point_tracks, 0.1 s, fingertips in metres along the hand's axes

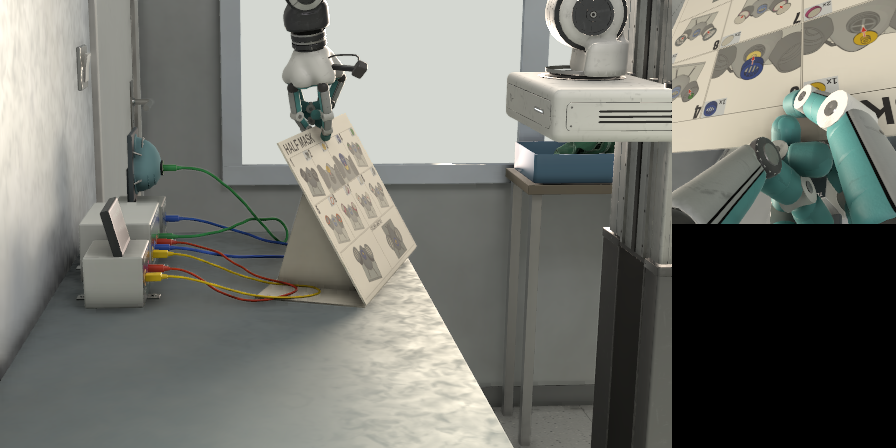R -28 -166 1937, 11 90 42, -99 12 1, 20, tips 0 32 90, 15 -8 149, 6 10 147, 7 -8 129, 18 4 106. Base. Camera 515, 1 -98 -22
0: (310.9, 62.5, 1.886)
1: (330.5, 126.8, 1.936)
2: (307.6, 129.5, 1.937)
3 thumb: (0.000, 0.032, 0.090)
4 index: (0.015, -0.008, 0.149)
5 middle: (0.006, 0.010, 0.147)
6 ring: (0.007, -0.008, 0.129)
7 little: (0.018, 0.004, 0.106)
base: (0.000, 0.000, 0.000)

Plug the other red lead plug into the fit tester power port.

0: (300.4, 62.5, 1.883)
1: (320.0, 127.0, 1.934)
2: (297.3, 129.6, 1.934)
3 thumb: (0.000, 0.027, 0.099)
4 index: (0.015, -0.003, 0.148)
5 middle: (0.004, 0.004, 0.144)
6 ring: (0.011, -0.016, 0.119)
7 little: (0.022, 0.007, 0.097)
